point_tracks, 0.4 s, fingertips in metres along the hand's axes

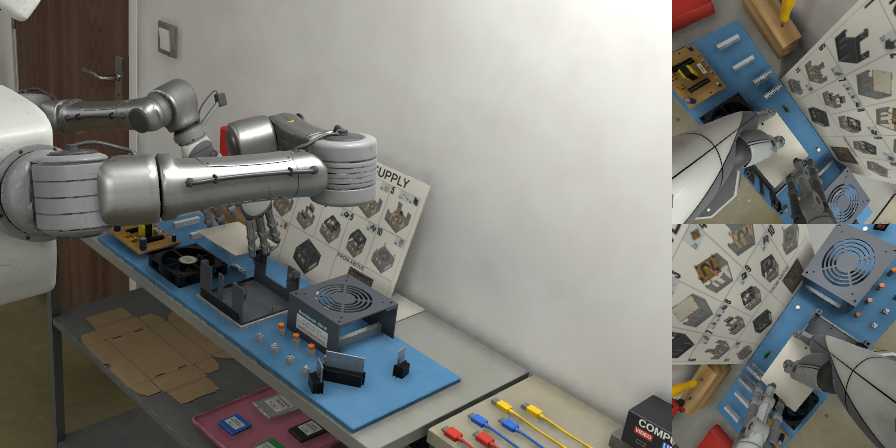R -196 -52 1839, -49 5 87, 43 88 19, 59, tips 26 89 116, 37 158 100, 6 170 105, -24 160 101. L -194 -50 1836, 66 69 -30, 19 -54 -82, 58, tips 26 -88 116, 37 -155 104, 5 -169 106, -25 -159 101. Base. Camera 922, 9 -91 -41
0: (263.0, 192.4, 1.735)
1: (228.6, 179.8, 1.832)
2: (246.5, 214.6, 1.847)
3 thumb: (0.026, 0.089, 0.116)
4 index: (0.037, 0.158, 0.100)
5 middle: (0.006, 0.170, 0.105)
6 ring: (-0.024, 0.160, 0.101)
10: (201.1, 158.2, 1.872)
11: (240.3, 186.9, 1.804)
12: (236.1, 208.7, 1.868)
13 thumb: (0.026, -0.088, 0.116)
14 index: (0.037, -0.155, 0.104)
15 middle: (0.005, -0.169, 0.106)
16 ring: (-0.025, -0.159, 0.101)
base: (0.000, 0.000, 0.000)

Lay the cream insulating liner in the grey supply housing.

0: (276.9, 207.2, 1.680)
1: (240.5, 193.0, 1.776)
2: (258.2, 228.3, 1.791)
3 thumb: (0.026, 0.088, 0.116)
4 index: (0.037, 0.158, 0.101)
5 middle: (0.007, 0.167, 0.108)
6 ring: (-0.025, 0.156, 0.106)
10: (213.3, 171.8, 1.815)
11: (254.3, 201.1, 1.746)
12: (249.9, 223.4, 1.809)
14 index: (0.037, -0.158, 0.100)
15 middle: (0.006, -0.168, 0.107)
16 ring: (-0.025, -0.157, 0.105)
